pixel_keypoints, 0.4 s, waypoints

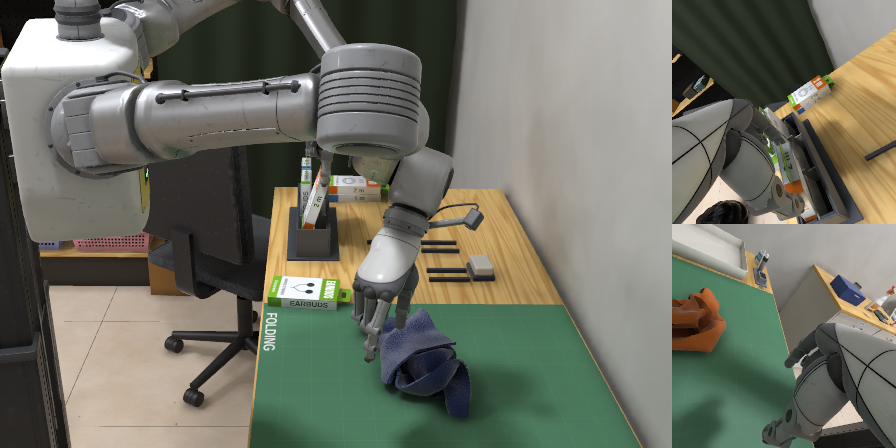R 72 157 1124, -3 91 42, -54 34 -77, 53, tips 11 4 134, 16 99 135, 7 47 80, -11 44 71. L -23 -112 1698, -2 89 45, 8 45 -89, 44, tips 12 -9 134, 17 -91 136, 7 -47 73, -11 -44 65. Base. Camera 1636, 2 -90 -43

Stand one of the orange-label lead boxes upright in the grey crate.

R555553500t500500500i500499500m500500500r500500500 L476346501476433505475418498t499496500i500503500m500500501r500500500 B500500500
